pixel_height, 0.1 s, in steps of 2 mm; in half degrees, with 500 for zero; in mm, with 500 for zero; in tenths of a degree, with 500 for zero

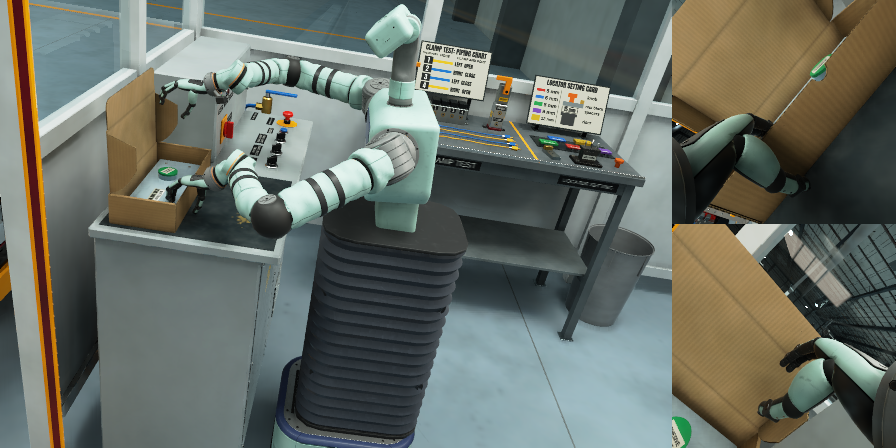R -370 548 1608, -47 88 2, -88 -47 3, 54, tips 13 7 104, 17 72 105, 3 74 106. L -290 739 1410, -27 96 5, 95 27 -17, 53, tips 13 -7 105, 17 -72 105, 3 -73 105. Base. Camera 1676, 7 46 88, 99 -15 0

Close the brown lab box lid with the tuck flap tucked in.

R174094585500500502499t500500500i500500500m500499499 L183205466500500498499t500500500i500500500m501503500 B500500500
